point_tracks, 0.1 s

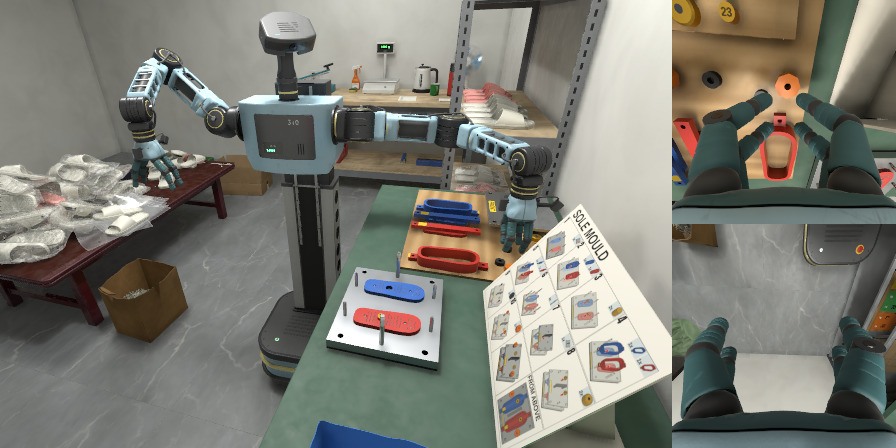R -553 -129 1117, 3 88 48, 97 8 -22, 112, tips 19 -66 131, 19 66 131, -19 66 131, -19 -66 131. L 457 51 931, 3 89 45, -24 44 -87, 23, tips 19 20 131, 19 -20 131, -19 -20 131, -19 20 131. Base. Camera 603, -3 -88 -48
0: (145.6, 143.5, 1.059)
1: (138.4, 180.3, 1.131)
2: (175.2, 182.8, 1.102)
3: (0.019, -0.066, 0.131)
4: (0.019, 0.066, 0.131)
5: (-0.019, 0.066, 0.131)
6: (-0.019, -0.066, 0.131)
10: (520.9, 199.7, 0.878)
11: (513.3, 246.8, 0.912)
12: (510.2, 238.6, 0.950)
13: (0.019, 0.020, 0.131)
14: (0.019, -0.020, 0.131)
15: (-0.019, -0.020, 0.131)
16: (-0.019, 0.020, 0.131)
base: (0.000, 0.000, 0.000)

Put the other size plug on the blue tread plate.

10: (543.8, 198.5, 0.900)
11: (536.2, 244.1, 0.937)
12: (529.6, 235.7, 0.975)
